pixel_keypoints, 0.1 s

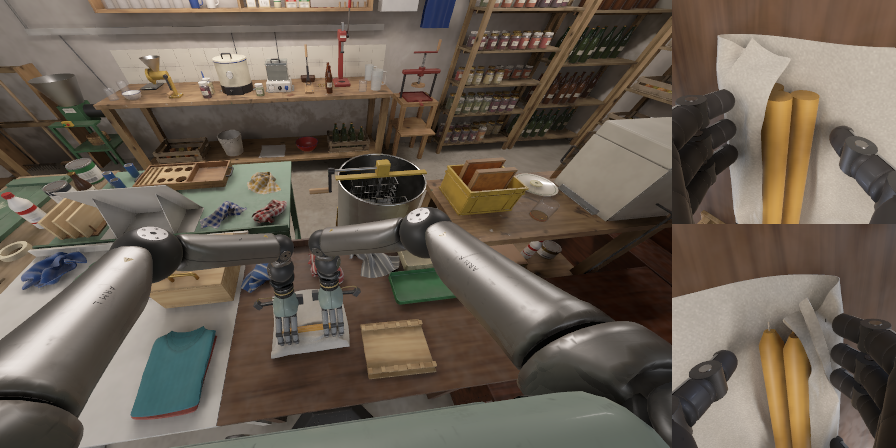R -11 327 753, 6 93 37, 11 36 -93, 69, tips 0 -44 145, 23 43 147, 0 43 147, -23 43 147. L -151 348 740, 5 93 36, -10 -35 93, 69, tips 0 44 145, 23 -43 147, 0 -43 147, -23 -43 147. Base. Camera 817, 0 -69 -73

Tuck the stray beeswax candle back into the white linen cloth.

R493599501495627507497660494t500500500i500500500m500500500r500500500 L449610502455637508453673495t500500500i500500500m500500500r500500500 B500500500
